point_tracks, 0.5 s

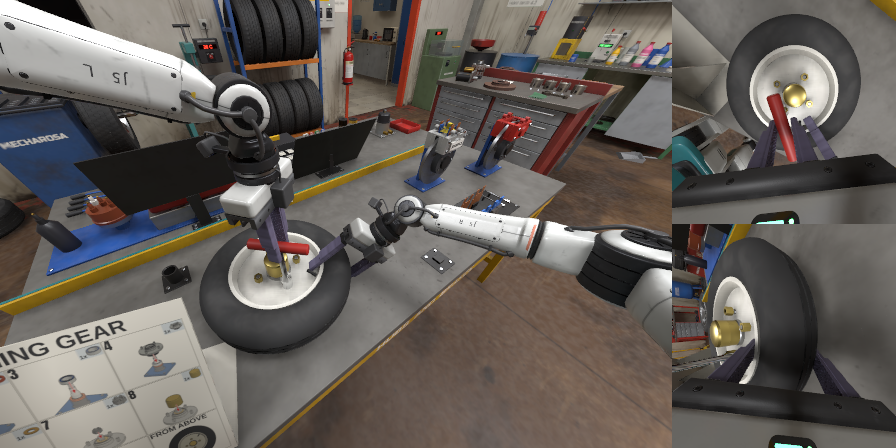R -18 124 585, -70 58 42, 71 45 54, 94. L -112 50 441, 1 74 68, 27 -65 71, 26. Base. Head 0 43. Camera 1365, 0 -73 -68
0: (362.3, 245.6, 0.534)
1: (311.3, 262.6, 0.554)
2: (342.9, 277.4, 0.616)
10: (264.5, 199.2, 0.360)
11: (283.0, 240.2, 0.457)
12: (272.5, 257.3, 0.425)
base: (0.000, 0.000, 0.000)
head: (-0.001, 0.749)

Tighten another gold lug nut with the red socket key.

0: (362.3, 245.6, 0.535)
1: (312.8, 263.3, 0.556)
2: (341.7, 276.9, 0.613)
10: (263.6, 197.3, 0.359)
11: (282.8, 246.5, 0.441)
12: (272.4, 248.2, 0.438)
